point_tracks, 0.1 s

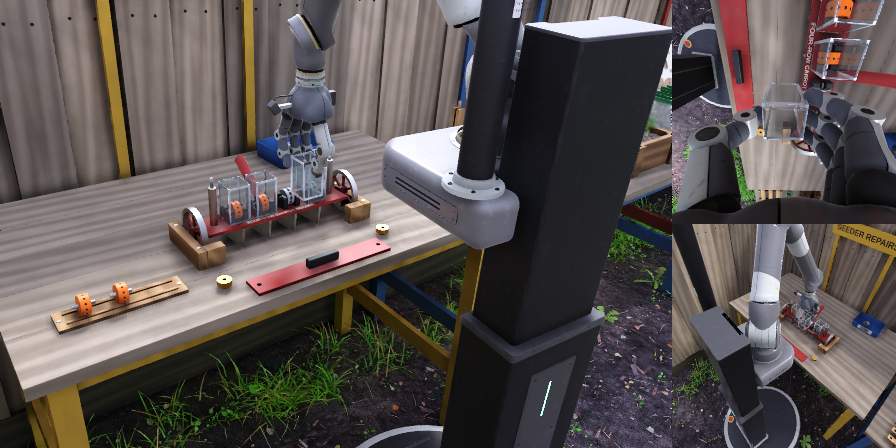R -63 -139 1349, -5 88 48, -59 -41 70, 48, tips 0 -36 175, 30 34 178, 0 35 178, -30 34 178. Base. Camera 719, 4 -88 -47
0: (308.2, 108.0, 1.292)
1: (315.4, 165.7, 1.326)
2: (298.4, 155.3, 1.373)
3: (0.000, -0.036, 0.175)
4: (0.030, 0.034, 0.178)
5: (0.000, 0.035, 0.178)
6: (-0.030, 0.034, 0.178)
base: (0.000, 0.000, 0.000)

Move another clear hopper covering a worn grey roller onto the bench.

0: (318.0, 119.7, 1.274)
1: (323.2, 176.7, 1.313)
2: (309.5, 168.3, 1.350)
3: (0.000, -0.025, 0.173)
4: (0.030, 0.028, 0.177)
5: (0.000, 0.027, 0.176)
6: (-0.030, 0.029, 0.177)
